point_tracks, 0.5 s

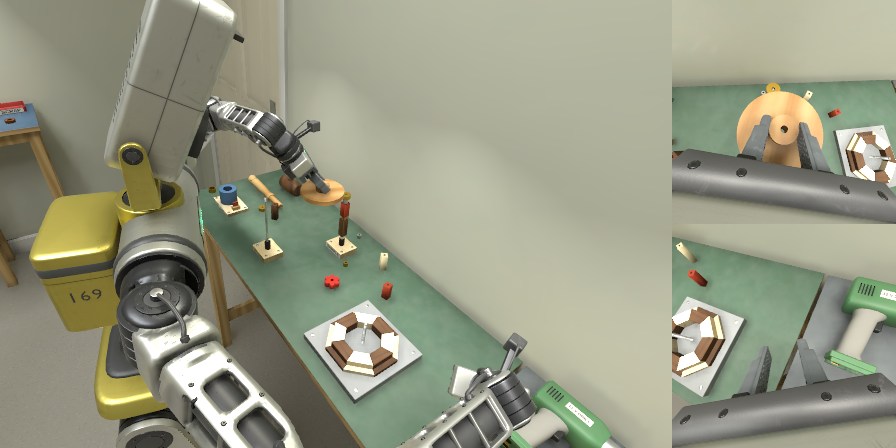R 257 296 719, 16 30 94, 94 25 -24, 36. L -36 -104 1024, 56 53 64, 32 58 -75, 35. Base. Camera 780, 7 -81 -59
0: (489.1, 391.7, 0.606)
1: (460.1, 379.5, 0.726)
2: (491.2, 390.1, 0.712)
10: (292.5, 153.7, 0.947)
11: (324.5, 188.5, 1.003)
12: (318.3, 177.9, 1.045)
base: (0.000, 0.000, 0.000)

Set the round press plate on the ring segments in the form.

0: (489.1, 392.0, 0.606)
1: (459.9, 379.7, 0.725)
2: (491.1, 390.3, 0.712)
10: (306.0, 184.3, 0.872)
11: (339.3, 219.8, 0.928)
12: (334.7, 209.7, 0.961)
